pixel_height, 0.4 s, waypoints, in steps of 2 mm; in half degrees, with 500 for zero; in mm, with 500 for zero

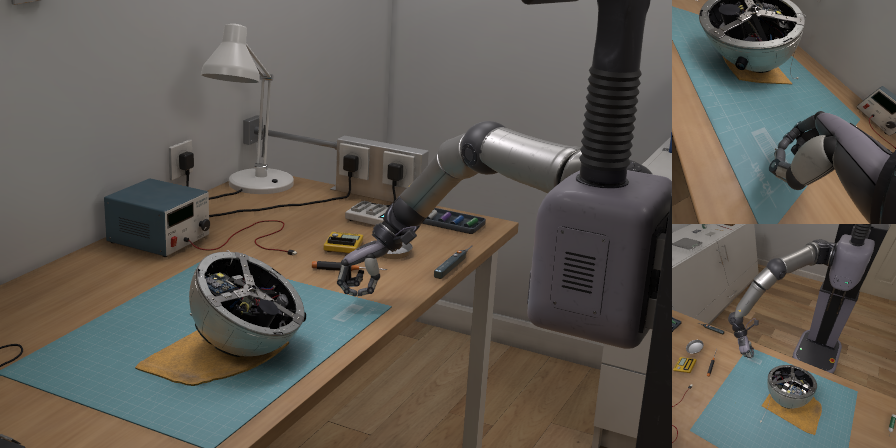R 60 859 1865, -3 94 -34, -100 0 8, 0, tips 14 32 90, 16 45 92, 5 36 59, -8 35 53. Camera 1643, 1 36 93, 100 -2 0

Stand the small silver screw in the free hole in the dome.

R345258435537494515500t500501500i500498499m500500501r500500500
